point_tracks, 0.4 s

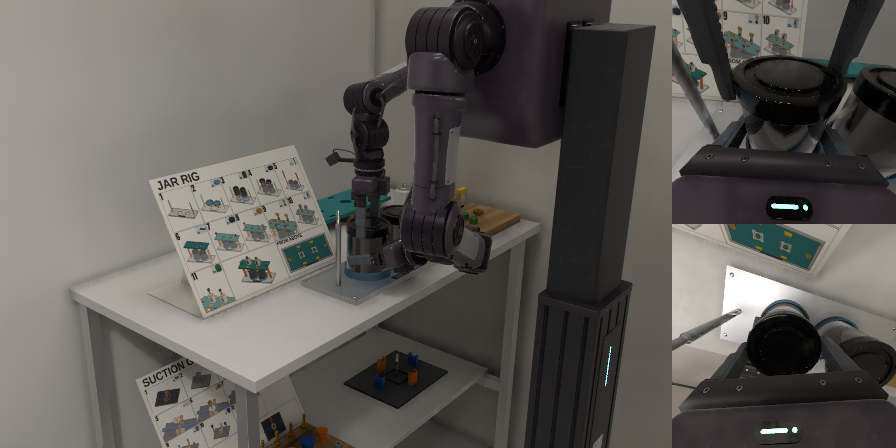R 72 2 1654, 0 94 33, 32 -31 89, 98. L 72 68 1677, -72 9 69, 65 -25 72, 93. Base. Camera 653, 0 -94 -33
0: (368.0, 172.4, 1.614)
1: (359.4, 232.6, 1.601)
2: (374.1, 215.9, 1.707)
10: (408.1, 249.6, 1.595)
11: (381.5, 246.3, 1.718)
12: (350.6, 260.0, 1.636)
base: (0.000, 0.000, 0.000)

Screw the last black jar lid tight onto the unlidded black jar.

0: (368.0, 173.3, 1.614)
1: (347.0, 228.8, 1.629)
2: (386.8, 221.1, 1.678)
10: (407.5, 249.9, 1.595)
11: (379.0, 247.3, 1.713)
12: (351.9, 259.5, 1.641)
